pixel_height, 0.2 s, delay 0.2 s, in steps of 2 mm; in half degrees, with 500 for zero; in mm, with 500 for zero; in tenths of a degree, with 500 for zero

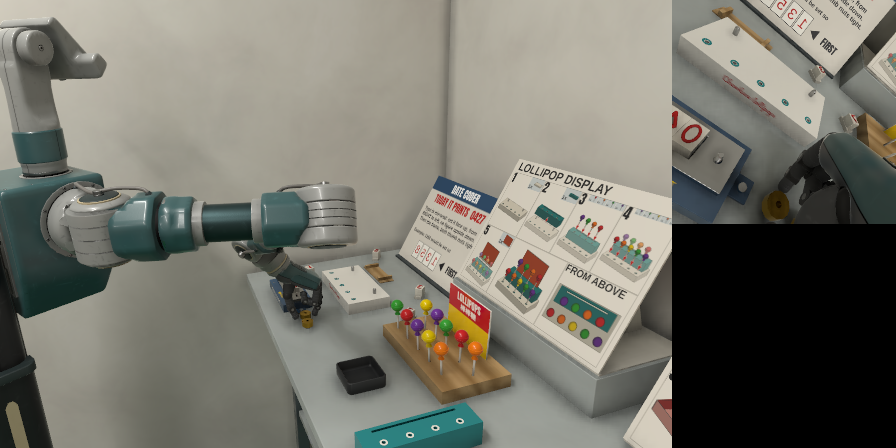R -92 558 1067, 0 100 -1, 96 0 29, 17, tips 14 25 124, 15 69 125, 7 44 69, -10 40 61, -22 39 55. Base. Camera 1377, -1 31 95, 100 4 0

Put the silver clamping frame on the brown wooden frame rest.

R301291431502500500501t500500500i500499500m499500503r500500502l500500502 B500500500
